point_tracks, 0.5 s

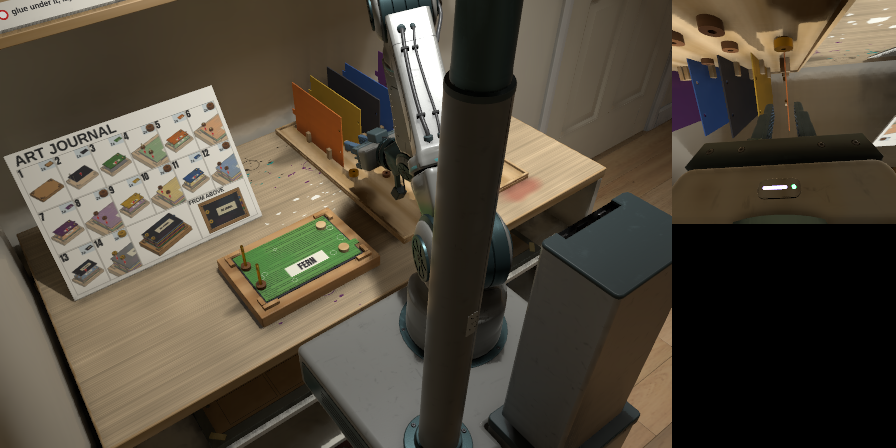R 46 -184 1357, -52 -27 81, -82 42 -39, 28. Base. Camera 863, -5 -75 -66
0: (386.5, 151.4, 1.260)
1: (363.8, 138.2, 1.367)
2: (346.6, 145.9, 1.348)
base: (0.000, 0.000, 0.000)

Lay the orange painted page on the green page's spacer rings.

0: (381.4, 154.5, 1.271)
1: (359.6, 140.3, 1.377)
2: (342.3, 147.7, 1.358)
